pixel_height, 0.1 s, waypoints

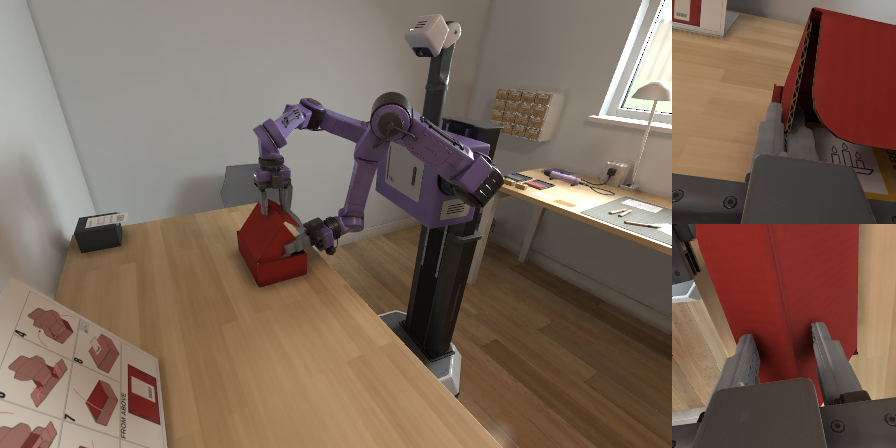R -169 403 881, 0 100 -1, -88 -1 -48, 47. L -118 479 787, -85 21 -48, -49 0 87, 6. Base. Camera 579, 2 45 89, 100 -3 0

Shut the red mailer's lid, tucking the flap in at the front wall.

R269214158491500518485 L287246101501499500494 B500500500
